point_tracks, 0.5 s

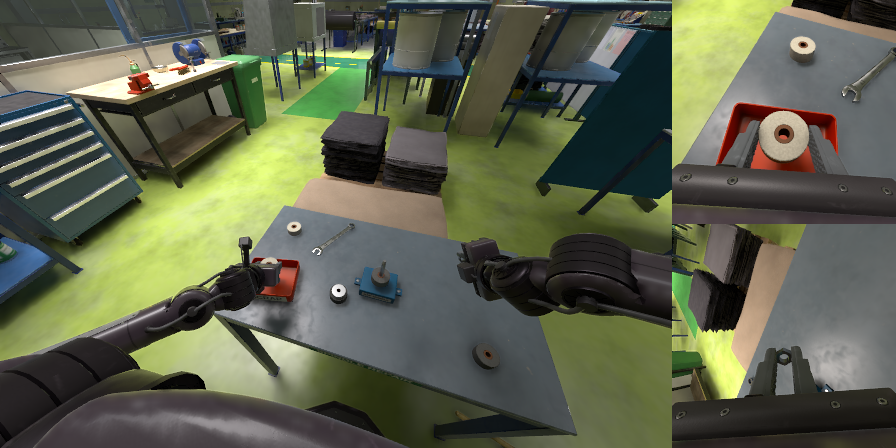R 308 84 536, 14 -3 99, 29 96 -1, 15. L -200 123 663, 2 -5 100, 100 3 -2, 53. Base. Camera 647, 0 -70 -71
0: (491.0, 270.2, 0.417)
1: (461.4, 251.1, 0.536)
2: (465.7, 265.2, 0.536)
10: (251.6, 276.0, 0.543)
11: (279.8, 264.9, 0.662)
12: (255.4, 264.2, 0.664)
base: (0.000, 0.000, 0.000)

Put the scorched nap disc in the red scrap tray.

0: (491.2, 270.3, 0.417)
1: (462.4, 254.2, 0.536)
2: (464.9, 262.3, 0.536)
10: (253.0, 278.5, 0.551)
11: (279.3, 267.2, 0.670)
12: (257.8, 266.6, 0.671)
